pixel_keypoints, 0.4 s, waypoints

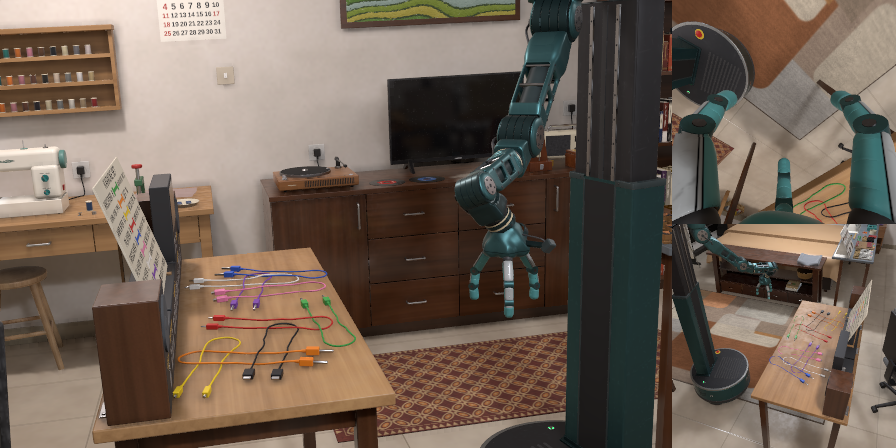R 350 151 1573, 5 97 23, -92 13 -37, 123, tips 0 -70 156, 60 35 156, -60 35 156. Base. Camera 628, -5 -97 -23

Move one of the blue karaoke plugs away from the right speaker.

R667523500678603490656610510t500562491i466480499m534480499
